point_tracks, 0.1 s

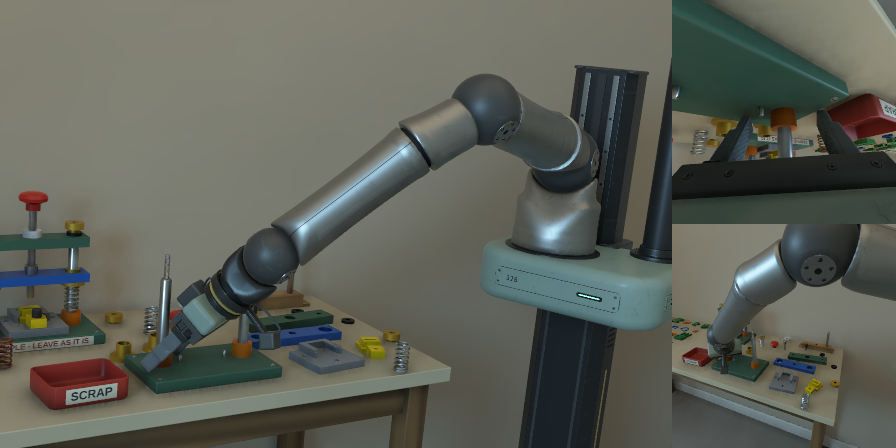R -245 184 1387, -71 63 32, -28 16 -94, 74. Base. Camera 1304, 9 -98 -19
0: (220.0, 301.1, 1.349)
1: (178.4, 342.7, 1.432)
2: (148.7, 361.8, 1.343)
base: (0.000, 0.000, 0.000)

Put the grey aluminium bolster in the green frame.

0: (224.3, 297.7, 1.346)
1: (182.4, 339.6, 1.429)
2: (152.9, 358.4, 1.340)
